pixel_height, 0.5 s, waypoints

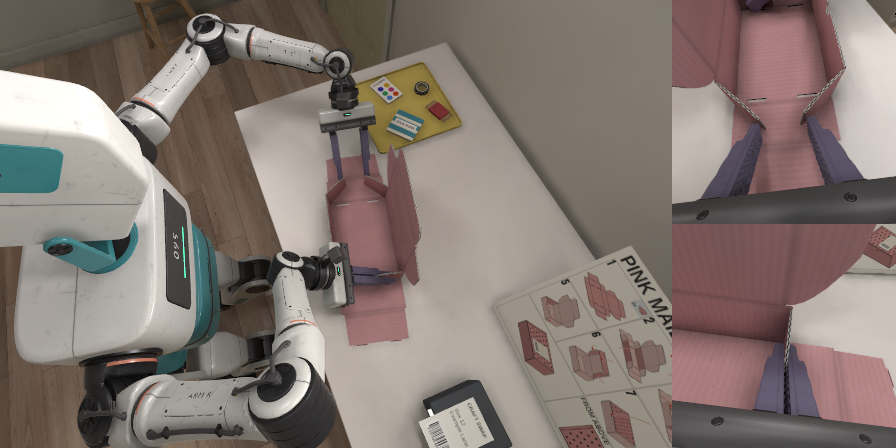R 85 843 208, 81 59 9, 11 0 -99, 2. L 13 824 473, 11 76 -64, -99 0 -17, 55. Base. Camera 863, -4 93 38, 100 4 0

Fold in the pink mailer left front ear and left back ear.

R386279003499500505502 L355183038492500499479 B500500500
